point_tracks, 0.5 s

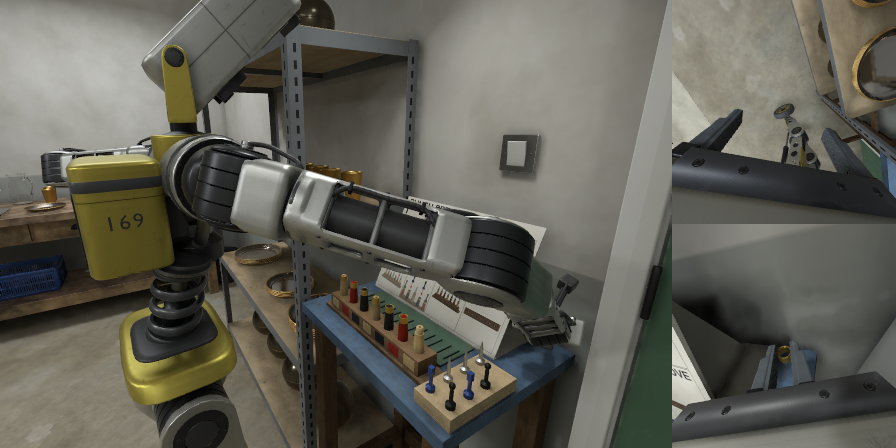R 457 212 720, 55 22 80, 79 16 -59, 18. L -449 50 1076, 1 96 28, 100 1 -8, 110. Base. Camera 482, -2 -96 -28
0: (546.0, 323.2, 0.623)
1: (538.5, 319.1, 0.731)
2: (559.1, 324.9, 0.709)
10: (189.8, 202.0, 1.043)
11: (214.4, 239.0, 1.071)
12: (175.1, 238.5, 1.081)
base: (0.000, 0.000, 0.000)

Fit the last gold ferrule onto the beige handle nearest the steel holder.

0: (543.9, 279.6, 0.581)
1: (529.7, 281.3, 0.692)
2: (541.0, 283.1, 0.684)
10: (189.8, 202.0, 1.043)
11: (214.3, 239.0, 1.071)
12: (175.1, 238.4, 1.081)
